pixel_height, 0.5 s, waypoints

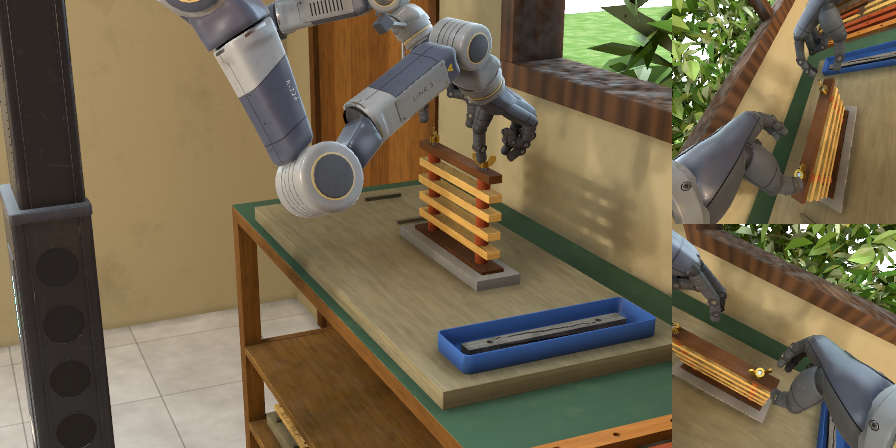R 241 423 1567, -12 95 29, 91 -1 42, 34, tips 14 22 124, 23 71 125, 6 72 125, -10 40 66, -21 39 60. L 185 408 1752, 0 100 0, -91 0 41, 70, tips 15 -5 125, 24 -89 125, 6 -89 126, -10 -40 66, -21 -39 59. Base. Camera 675, -1 32 95, 100 2 0

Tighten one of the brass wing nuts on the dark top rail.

R496152251503508503501t500500500i500500500m500500500r500500499l500500500 L447116267t500499500i500500500m500500500r500500500l500500500 B500500500
